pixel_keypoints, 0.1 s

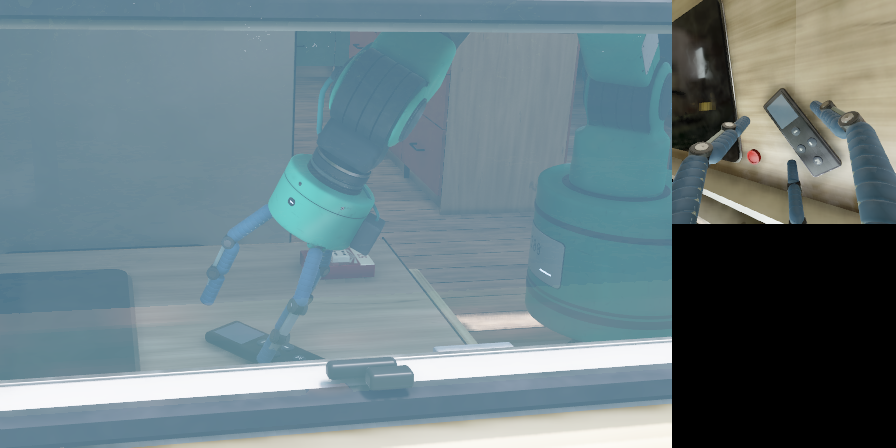R -92 112 1146, -46 81 37, 60 -2 80, 103. Camera 519, 4 -95 -32

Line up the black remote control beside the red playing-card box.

R460534505375669505448653505
